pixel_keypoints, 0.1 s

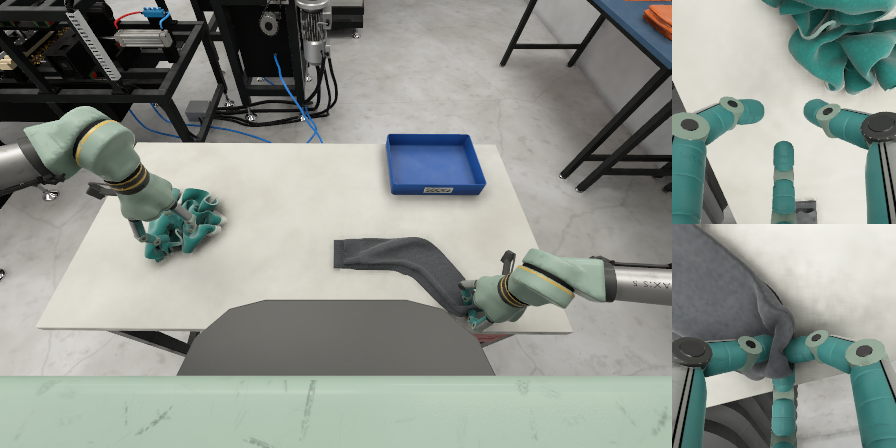R 310 192 650, -6 47 88, 59 73 -35, 5, tips 0 -14 140, 8 3 137, -9 5 137. L -344 9 612, 0 54 84, -42 -77 49, 36, tips 0 26 147, 23 -13 146, -22 -13 147. Base. Head 0 57. Camera 1504, 0 -54 -84

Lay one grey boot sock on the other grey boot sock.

R663605504631619501637629505t500507499i491496498m509495498 L307452500337488502341522497t500500500i500500500m500500500 B500500500
